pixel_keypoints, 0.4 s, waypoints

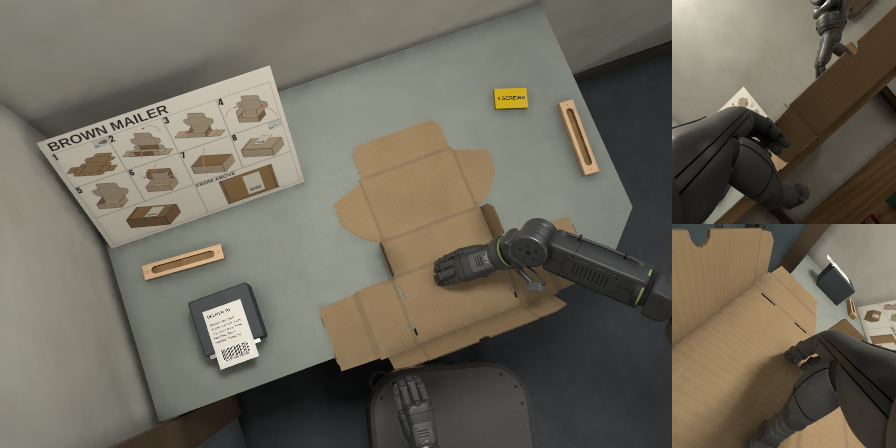R 260 103 1335, -3 19 98, -96 26 -8, 81, tips 12 -10 103, 18 89 104, 5 91 105, -11 90 102, -24 88 86. L 154 327 1270, -12 -38 92, 17 90 39, 43, tips 13 -11 104, 18 -67 105, 4 -67 105, -10 -68 102, -23 -70 92. Base. Camera 2092, 1 -19 -98

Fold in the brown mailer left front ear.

R639564506648566505605584507t502506502i500500500m498490502r500500500 L591812506578768506574727503t500499500i500500500m500499500r500500500l500499500 B500500500
